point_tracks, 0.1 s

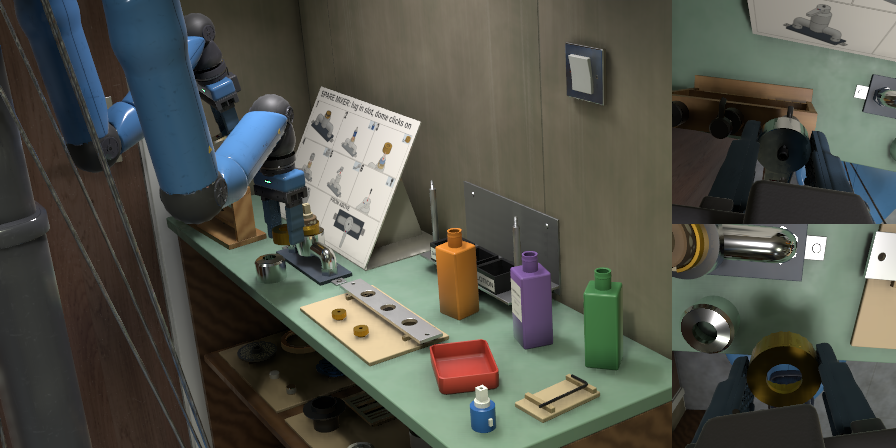R -92 17 1931, 10 93 35, 67 19 -72, 51. L -216 -191 2169, 26 82 51, 48 36 -80, 38. Base. Camera 801, -10 -93 -35
0: (277.0, 170.2, 1.890)
1: (272.5, 228.6, 1.957)
2: (297.2, 236.4, 1.906)
10: (211.6, 78.6, 2.108)
11: (235.6, 134.5, 2.146)
12: (224.5, 126.4, 2.193)
base: (0.000, 0.000, 0.000)

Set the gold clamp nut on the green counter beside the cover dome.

0: (279.5, 193.6, 1.904)
1: (279.0, 250.4, 1.971)
2: (296.1, 259.2, 1.922)
10: (211.7, 78.5, 2.108)
11: (234.7, 133.7, 2.150)
12: (225.5, 127.1, 2.189)
